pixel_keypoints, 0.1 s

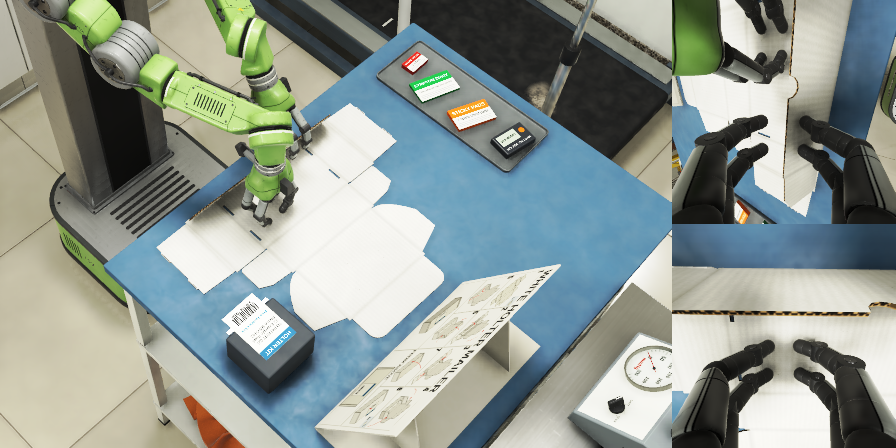R -134 -32 1862, -7 54 84, 68 -59 43, 19, tips 19 -17 146, 18 18 146, -18 19 146, -18 -21 146. L -96 -161 1884, 29 76 58, -67 -27 69, 34, tips 19 24 146, 18 -26 147, -18 -26 147, -18 25 146. Base. Camera 1581, 7 -53 -84

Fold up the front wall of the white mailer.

R431430508420493505442467510t499489504i500510503m500507502r500495501 L440321501451390501466398504t500497499i500500500m500500500r500499500 B500500500
